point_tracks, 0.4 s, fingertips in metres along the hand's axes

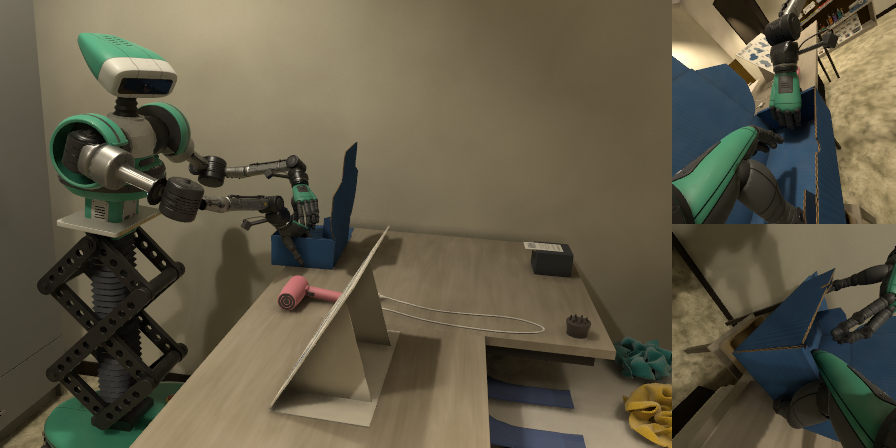R -107 113 1980, 41 91 5, 18 -13 97, 5, tips 14 36 124, 20 56 124, 4 56 125, -12 55 121, -27 54 109. L -118 3 2130, 2 99 13, -30 -12 95, 96, tips 16 8 123, 21 -106 124, 4 -106 125, -13 -107 122, -28 -103 103. Base. Camera 1462, 3 -96 -27
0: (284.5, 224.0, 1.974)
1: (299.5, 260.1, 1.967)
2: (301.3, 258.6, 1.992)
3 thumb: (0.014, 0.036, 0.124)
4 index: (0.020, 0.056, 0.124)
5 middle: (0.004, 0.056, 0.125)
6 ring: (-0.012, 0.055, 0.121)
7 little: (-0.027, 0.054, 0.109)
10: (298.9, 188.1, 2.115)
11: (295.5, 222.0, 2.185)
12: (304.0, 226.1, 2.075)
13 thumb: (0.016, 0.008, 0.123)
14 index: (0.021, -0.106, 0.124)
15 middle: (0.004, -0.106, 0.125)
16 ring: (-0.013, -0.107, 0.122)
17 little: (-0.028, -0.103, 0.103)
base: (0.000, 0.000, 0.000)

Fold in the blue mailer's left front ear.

0: (283.8, 228.0, 1.977)
1: (299.5, 263.6, 1.971)
2: (301.0, 262.4, 1.990)
3 thumb: (0.017, 0.053, 0.118)
4 index: (0.021, 0.049, 0.121)
5 middle: (0.005, 0.051, 0.123)
6 ring: (-0.012, 0.054, 0.121)
7 little: (-0.027, 0.055, 0.109)
10: (311.4, 181.7, 2.163)
11: (307.8, 217.8, 2.215)
12: (323.6, 216.0, 2.114)
13 thumb: (0.017, 0.008, 0.123)
14 index: (0.021, -0.105, 0.124)
16 ring: (-0.013, -0.106, 0.122)
17 little: (-0.028, -0.104, 0.103)
